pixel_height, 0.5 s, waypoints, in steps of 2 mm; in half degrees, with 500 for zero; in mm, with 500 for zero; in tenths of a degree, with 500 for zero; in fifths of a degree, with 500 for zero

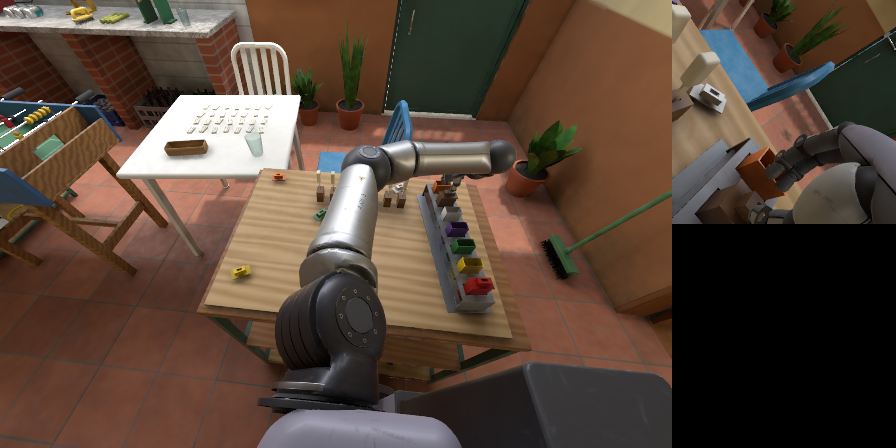R 326 504 532, 3 100 2, -4 -1 100, 21, tips 13 22 104, 20 56 105, 6 56 105, -8 35 49. Base. Head -85 52. Camera 1419, 0 79 61, 100 0 0

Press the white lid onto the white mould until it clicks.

R410175442499464496505t500498500i500502500m500503500r500498506 B500500500
